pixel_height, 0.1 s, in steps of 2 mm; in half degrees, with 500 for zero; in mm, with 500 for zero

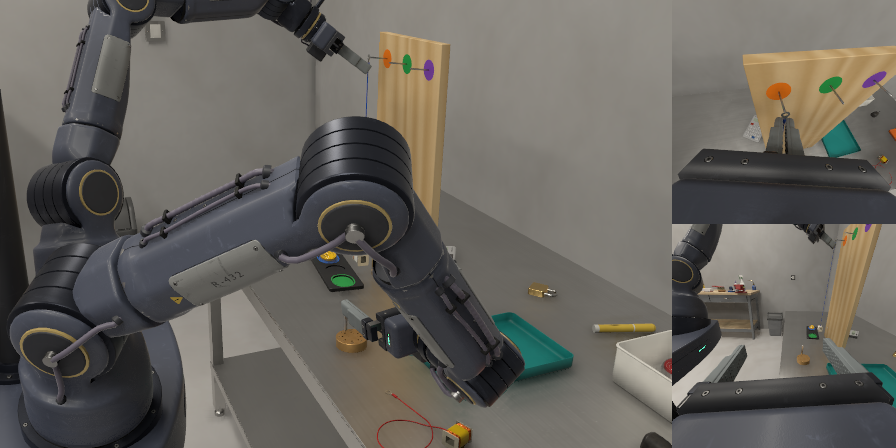R 78 435 889, -42 7 91, 90 -10 42, 110. L 59 196 1463, 80 59 9, 12 -1 -99, 3. Camera 1433, 1 35 94, 100 -1 0

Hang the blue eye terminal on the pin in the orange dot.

R386297499500500500500 L366065618500500500497
